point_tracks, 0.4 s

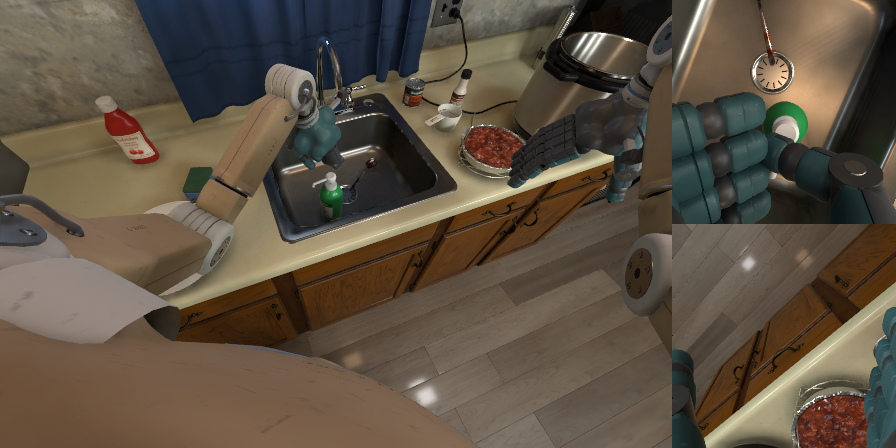R 483 -97 600, 0 56 83, -91 -34 23, 156, tips 0 -96 181, 43 93 184, 14 93 184, -14 93 184, -43 93 184. L -19 -173 787, 25 33 91, 70 59 -40, 0, tips 0 -10 168, 43 -23 156, 14 -23 156, -14 -23 156, -43 -23 156. Camera 1554, 0 -56 -83
0: (611.3, 129.2, 0.500)
1: (613.6, 189.8, 0.580)
2: (521.0, 164.6, 0.620)
3: (0.000, -0.096, 0.181)
4: (0.043, 0.093, 0.184)
5: (0.014, 0.093, 0.184)
6: (-0.014, 0.093, 0.184)
7: (-0.043, 0.093, 0.184)
10: (314.2, 133.5, 0.677)
11: (330.6, 162.0, 0.783)
12: (325.6, 158.4, 0.791)
13: (0.000, -0.010, 0.168)
14: (0.043, -0.023, 0.156)
15: (0.014, -0.023, 0.156)
16: (-0.014, -0.023, 0.156)
17: (-0.043, -0.023, 0.156)

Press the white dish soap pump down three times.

0: (611.3, 129.2, 0.500)
1: (613.6, 189.8, 0.579)
2: (521.0, 164.7, 0.620)
10: (315.5, 139.3, 0.692)
11: (331.5, 166.5, 0.797)
12: (326.6, 162.9, 0.805)
13: (0.000, 0.003, 0.179)
14: (0.043, -0.010, 0.145)
15: (0.014, -0.013, 0.146)
16: (-0.014, -0.013, 0.146)
17: (-0.043, -0.010, 0.145)
